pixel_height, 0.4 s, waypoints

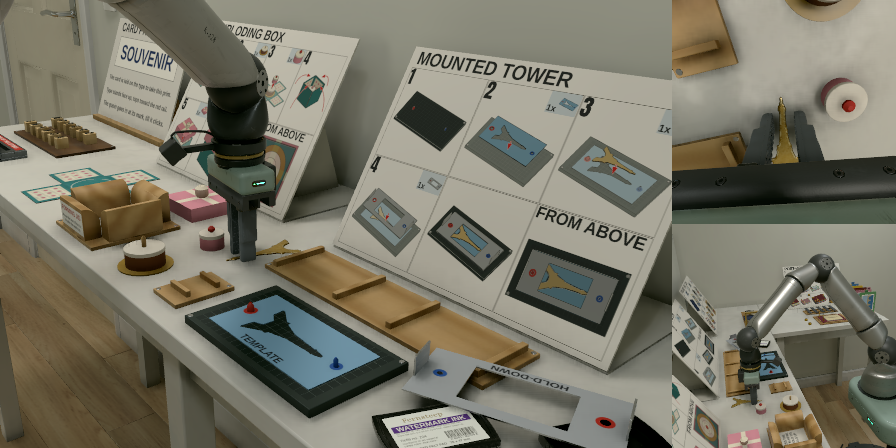R -121 366 878, 0 100 0, -52 0 85, 20. Base. Camera 379, 0 35 94, 100 -1 0

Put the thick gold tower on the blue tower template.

R248239022500500500512
